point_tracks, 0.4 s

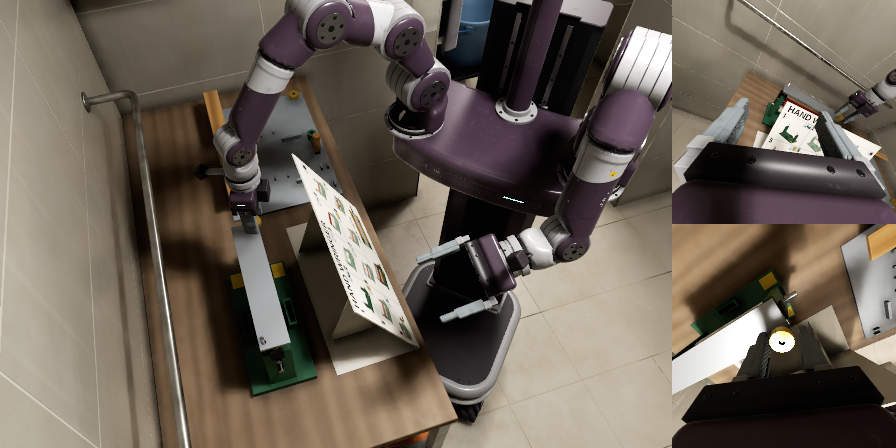R -176 -10 1201, 3 60 80, 5 -80 60, 41. L 168 108 948, -91 38 15, -33 -90 27, 94. Base. Camera 1170, -3 -60 -80
0: (243.3, 181.3, 1.106)
1: (250.3, 230.1, 1.183)
2: (254.3, 207.3, 1.220)
10: (502.6, 260.3, 0.930)
11: (421.7, 255.8, 0.964)
12: (447.6, 319.0, 0.933)
base: (0.000, 0.000, 0.000)

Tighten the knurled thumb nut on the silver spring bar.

0: (242.9, 181.5, 1.106)
1: (250.8, 226.6, 1.189)
2: (253.4, 210.9, 1.214)
